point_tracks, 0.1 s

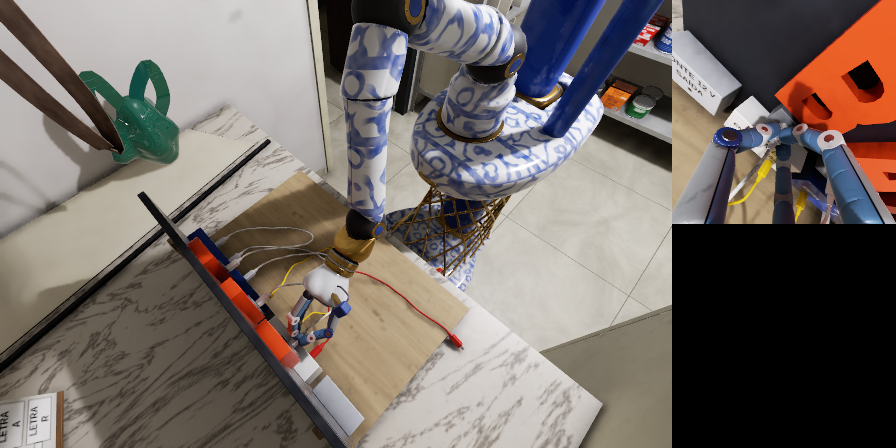R -73 211 604, -51 85 10, -84 -52 14, 4, tips 0 -13 145, 2 1 140, -12 6 145. Base. Camera 772, -6 -52 -85
0: (328.4, 281.5, 0.592)
1: (301.5, 337.8, 0.602)
2: (291.2, 330.7, 0.605)
3: (0.000, -0.013, 0.145)
4: (0.002, 0.001, 0.140)
5: (-0.012, 0.006, 0.145)
base: (0.000, 0.000, 0.000)

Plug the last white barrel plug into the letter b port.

0: (328.3, 282.0, 0.592)
1: (300.5, 337.8, 0.602)
2: (291.8, 331.8, 0.605)
3: (0.000, -0.009, 0.143)
4: (0.001, 0.000, 0.139)
5: (-0.008, 0.003, 0.143)
